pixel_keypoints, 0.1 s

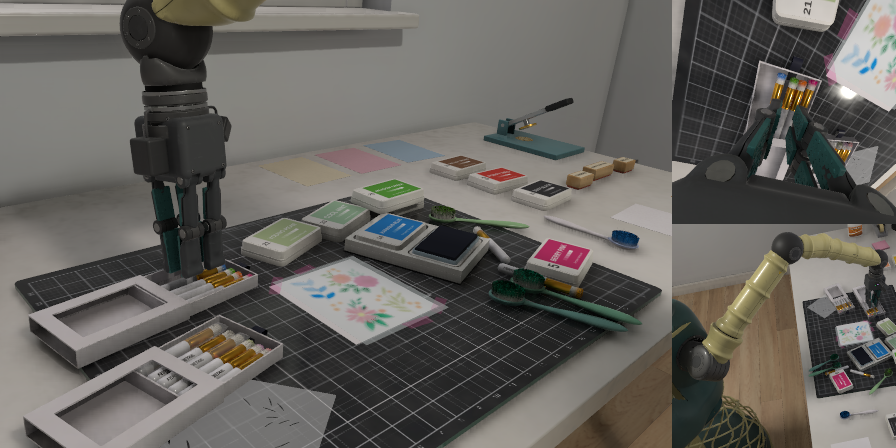R -154 32 658, 5 96 28, 77 14 -62, 18. Camera 343, 6 -92 -38

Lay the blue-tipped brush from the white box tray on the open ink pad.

R346381502
